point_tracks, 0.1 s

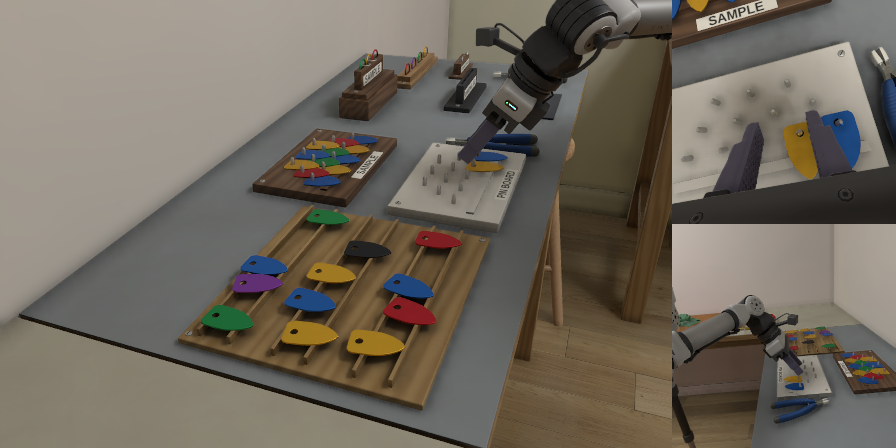R 199 -113 929, -46 62 63, 42 -48 77, 40. Camera 1230, -4 -86 -50
0: (525.4, 83.2, 0.853)
1: (466.4, 153.7, 0.906)
2: (476.8, 138.0, 0.952)

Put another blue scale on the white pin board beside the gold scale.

0: (520.3, 85.4, 0.811)
1: (457.8, 157.9, 0.866)
2: (470.6, 141.7, 0.911)
